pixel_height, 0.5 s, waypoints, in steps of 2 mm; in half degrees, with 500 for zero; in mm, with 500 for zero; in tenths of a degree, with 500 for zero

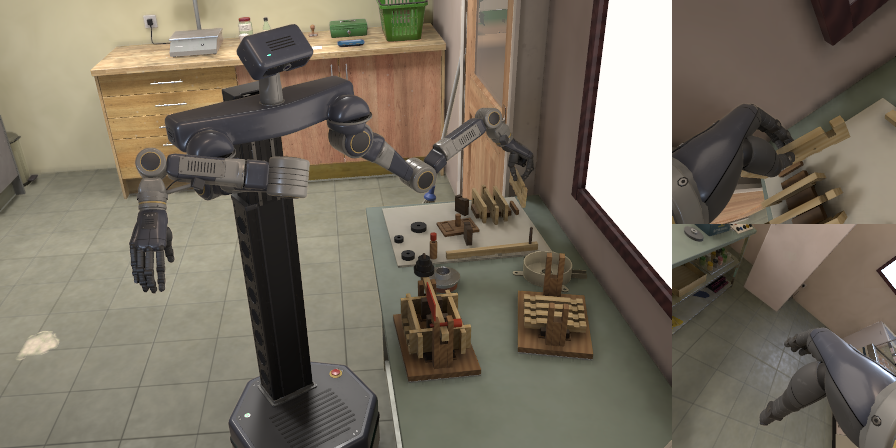R -429 757 1227, 0 100 0, 0 0 -100, 96, tips 15 -12 123, 21 106 124, 4 106 125, -13 107 122, -28 104 102. L 549 949 2007, -2 100 -1, -100 -2 -3, 6, tips 15 -36 124, 23 -56 126, 7 -57 125, -11 -42 56, -22 -42 51. Base. Camera 1908, -3 48 88, 100 7 0

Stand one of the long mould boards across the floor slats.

R164270575500500500500 L541189501495508506494t503476490i498513495m499509495r500500500l500500500 B500500500
